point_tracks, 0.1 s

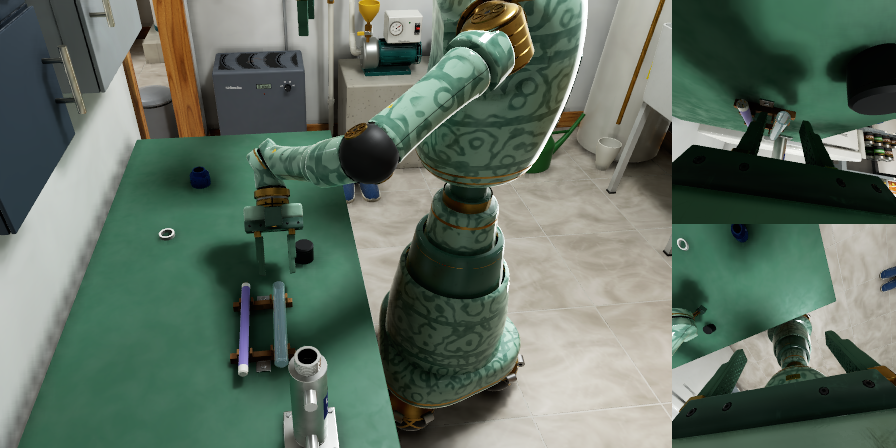R -64 -445 1160, 0 79 61, 7 -61 79, 110. L -113 85 1015, 8 99 -11, 99 -7 10, 46. Base. Camera 732, 0 -79 -61
0: (303.9, -39.6, 1.087)
1: (302.3, 29.7, 1.109)
2: (308.8, 11.7, 1.212)
10: (272.0, 205.7, 1.029)
11: (293.5, 265.9, 1.018)
12: (259.1, 268.7, 1.012)
base: (0.000, 0.000, 0.000)

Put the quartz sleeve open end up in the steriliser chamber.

10: (272.8, 216.5, 1.023)
11: (294.1, 277.3, 1.013)
12: (259.5, 279.9, 1.007)
